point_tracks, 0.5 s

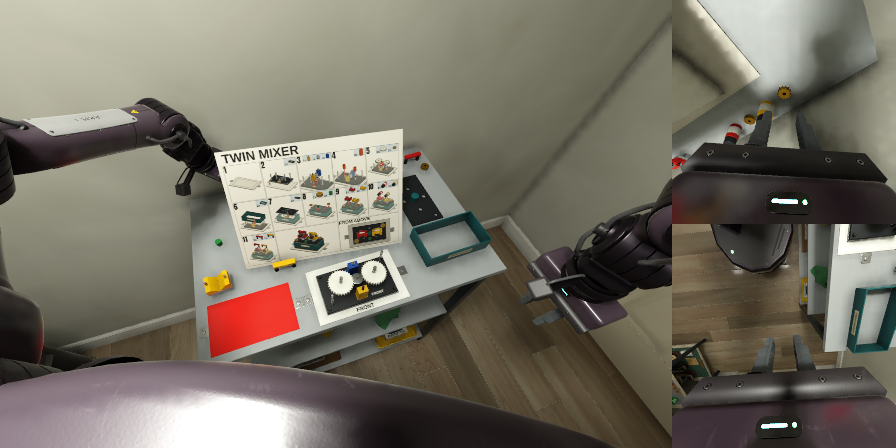R 345 147 501, 0 56 83, -31 -79 53, 26. L -297 -116 813, 15 28 95, -89 -38 25, 35. Base. Head 9 56. Camera 688, 0 -56 -83
0: (583.5, 280.9, 0.401)
1: (543.6, 321.1, 0.488)
2: (525.4, 295.8, 0.513)
10: (204.7, 161.1, 0.699)
11: (221.8, 178.4, 0.820)
12: (237.3, 185.0, 0.806)
base: (0.000, 0.000, 0.000)
head: (0.160, 0.969)

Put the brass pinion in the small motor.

0: (583.4, 280.9, 0.401)
1: (543.5, 321.1, 0.488)
2: (525.3, 295.8, 0.513)
10: (209.5, 171.1, 0.726)
11: (225.5, 186.3, 0.847)
12: (240.5, 192.8, 0.833)
head: (0.157, 0.969)
